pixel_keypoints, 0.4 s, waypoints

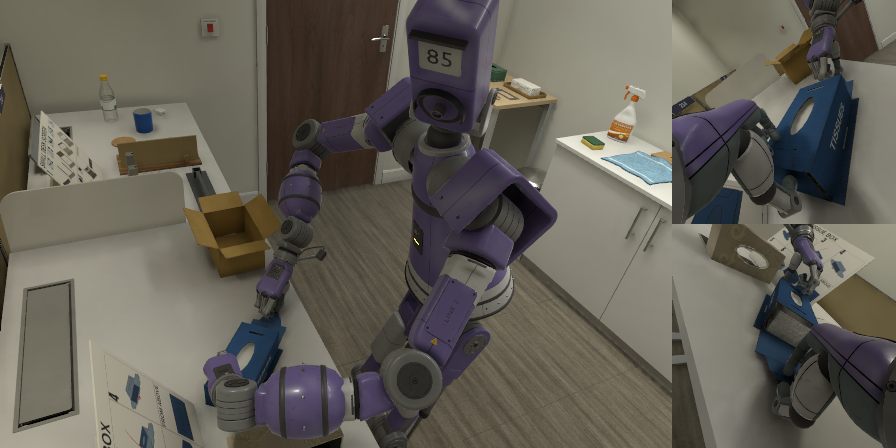R -163 234 1266, -16 90 40, -40 31 -86, 3, tips 18 34 106, 18 60 107, 6 43 75, -10 40 66. L -224 338 1024, -19 63 76, 37 76 -54, 33, tips 16 -13 109, 15 -80 110, 6 -43 74, -10 -40 66. Base. Camera 1769, 8 -82 -57

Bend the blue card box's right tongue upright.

R440580498438635502432643497t500500500i499501500m500501500r500500500 L393708506396765503388725507t500501500i500499502m500500500r500500499 B500500500
